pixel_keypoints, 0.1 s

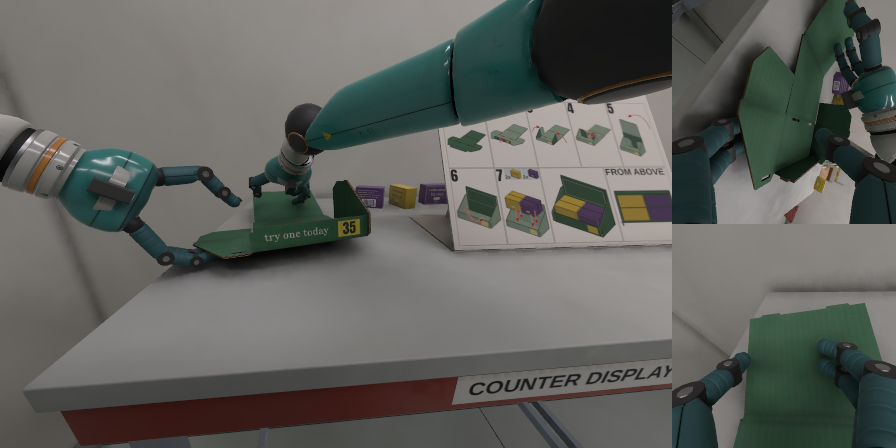R -140 -70 536, -43 30 85, 90 4 44, 69, tips 0 -44 146, 12 42 147, -12 43 147. L -172 2 325, 60 35 72, 37 -92 14, 66, tips 0 42 146, 12 -41 146, -12 -41 147. Base. Head 7 19. Camera 158, 0 -95 -32

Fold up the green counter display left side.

R454402480419440480460446487t500500500i500500500m500501499 L287442533403457525376541526t500500500i500499500m500500500 B500500500
